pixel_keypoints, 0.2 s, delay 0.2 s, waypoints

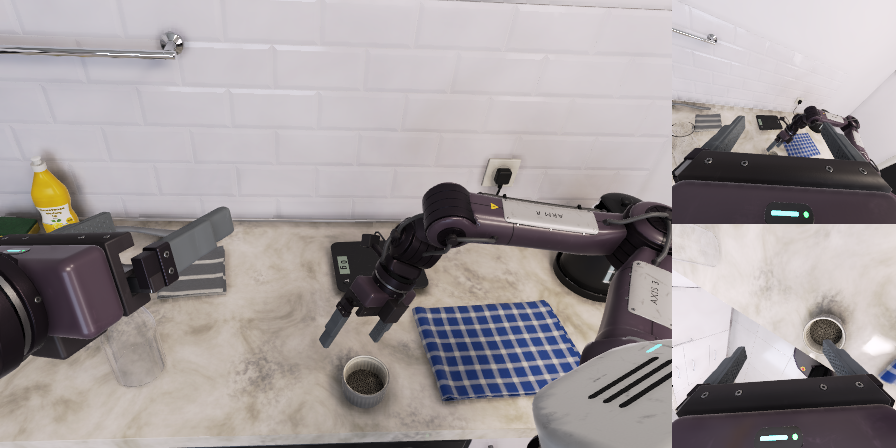R 29 193 832, -47 79 40, 73 9 67, 110. L -142 2 379, 36 -34 87, 92 -2 -39, 110. Camera 843, 5 -77 -64

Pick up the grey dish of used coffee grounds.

R560658477502718544563690509 L175612500387499500260504500
